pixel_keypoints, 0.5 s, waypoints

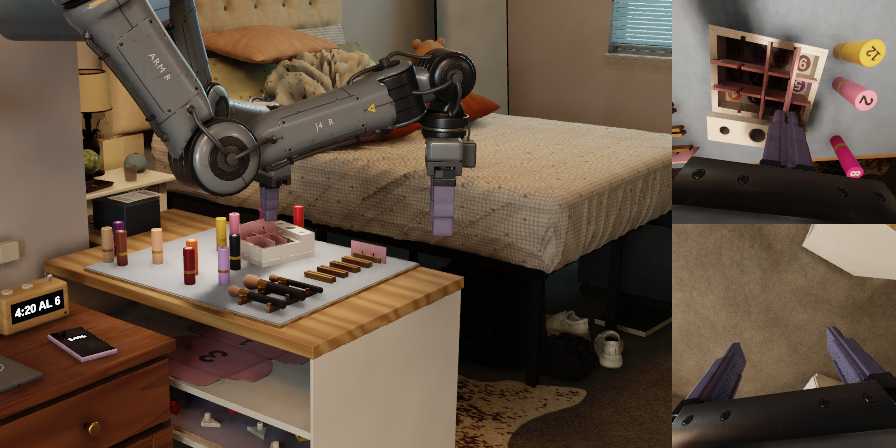R 153 -9 1475, 0 96 27, 5 -27 96, 94. L -146 -20 2212, -3 97 26, -61 -22 76, 2. Base. Camera 1460, 0 -96 -27

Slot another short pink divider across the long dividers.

R606368500 L436411503431490500436492503 B500500500
